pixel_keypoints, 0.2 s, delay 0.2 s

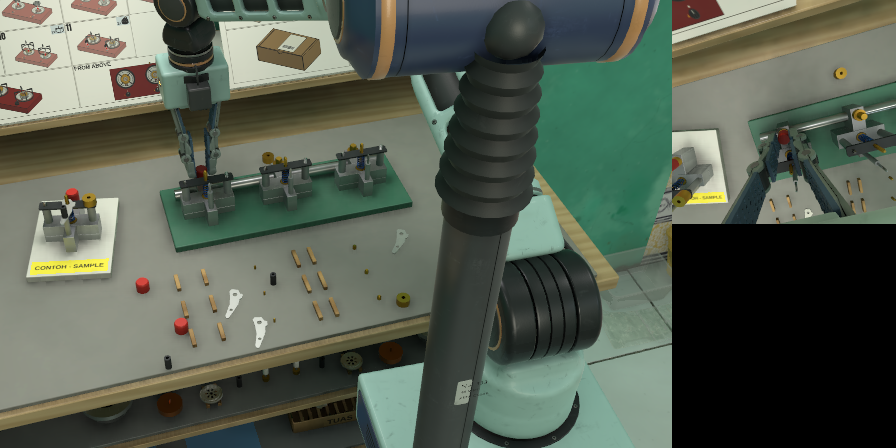R -209 -96 1444, -3 75 66, 95 -18 25, 18. Camera 979, 2 -75 -66

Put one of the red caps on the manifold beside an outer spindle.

R359309501347411499381402502
